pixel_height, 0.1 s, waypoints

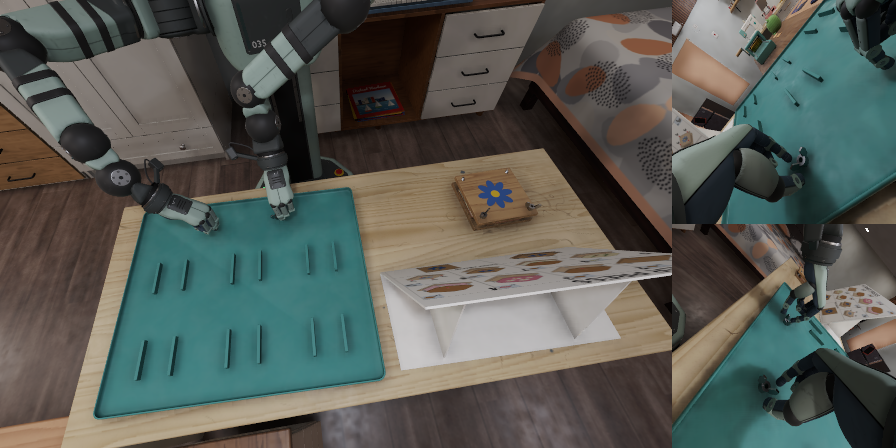R -326 597 364, 1 100 -1, 99 -1 -15, 10, tips 13 23 104, 13 55 106, 6 37 62, -8 34 55. L -154 596 401, 0 100 1, -26 -1 97, 10, tips 13 -23 104, 13 -55 105, 6 -37 63, -8 -34 55. Base. Camera 619, -3 85 52, 100 4 0

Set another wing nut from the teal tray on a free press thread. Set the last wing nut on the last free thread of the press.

R207225021500501501492t500505500i501494500m500500500r500500500 L280210023499501499494t500496500i500505500m500500500r500500500 B500500500
